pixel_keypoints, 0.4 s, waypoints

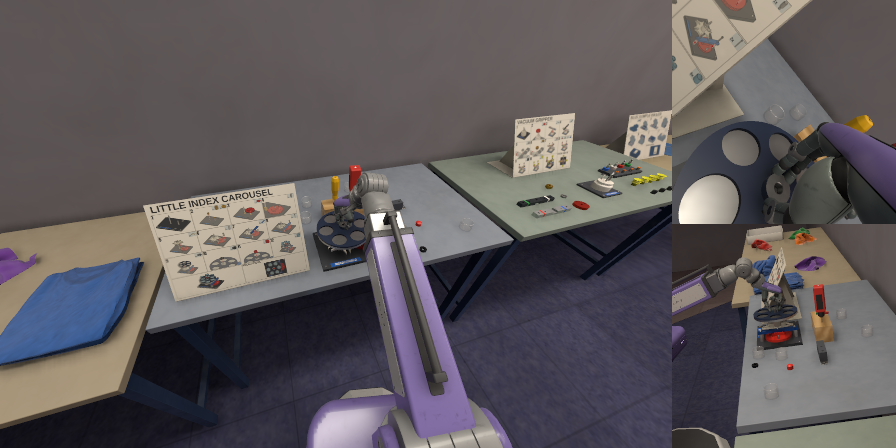R 27 -3 783, 4 74 67, -58 -53 62, 23, tips 17 27 122, 25 65 123, 8 66 123, -8 28 64, -17 31 57. Base. Camera 644, 0 -74 -67

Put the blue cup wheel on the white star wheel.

R506456502509501507504495496t503535484i497481494m498482492r500500500l500500501
